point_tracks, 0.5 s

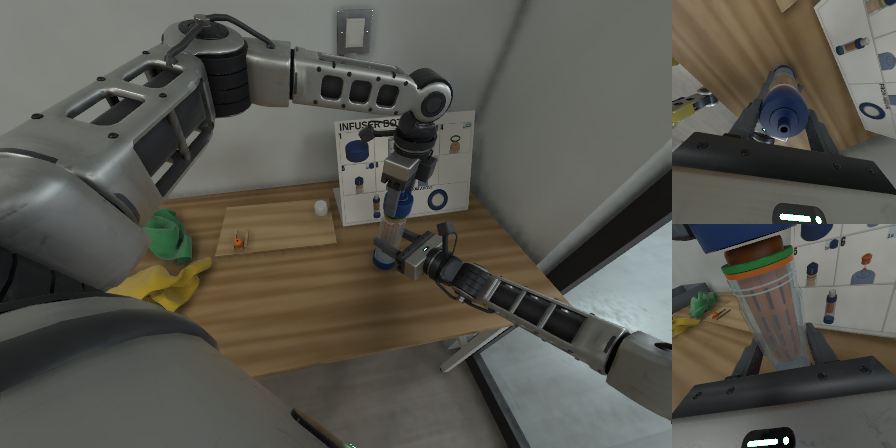R 128 30 603, -63 -39 67, 76 -47 45, 56. L 132 -48 514, 0 68 73, 61 -58 54, 59. Base. Head 30 47. Camera 1356, 0 -69 -73
0: (429.8, 258.9, 0.523)
1: (376.0, 242.9, 0.586)
2: (396.4, 227.8, 0.620)
10: (410.5, 148.9, 0.426)
11: (406.2, 190.9, 0.535)
12: (388.5, 210.8, 0.492)
base: (0.000, 0.000, 0.000)
head: (0.526, 0.815)

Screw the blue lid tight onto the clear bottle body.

0: (429.7, 258.9, 0.524)
1: (377.4, 242.1, 0.589)
2: (395.0, 228.9, 0.619)
10: (408.5, 155.7, 0.436)
11: (403.6, 196.7, 0.542)
12: (388.3, 214.1, 0.505)
